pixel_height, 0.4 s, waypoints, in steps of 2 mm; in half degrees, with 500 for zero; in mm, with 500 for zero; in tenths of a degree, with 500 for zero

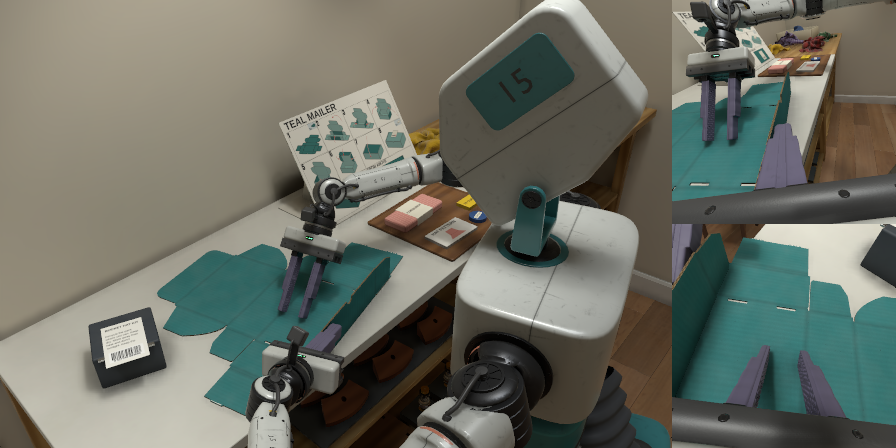R -129 786 943, -33 76 -57, -87 0 49, 39. L -41 741 817, 35 29 89, 93 0 -37, 0. Base. Camera 1606, -3 52 85, 100 5 0

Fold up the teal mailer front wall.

R294312405501500499501 L313328428495499502501 B500500500
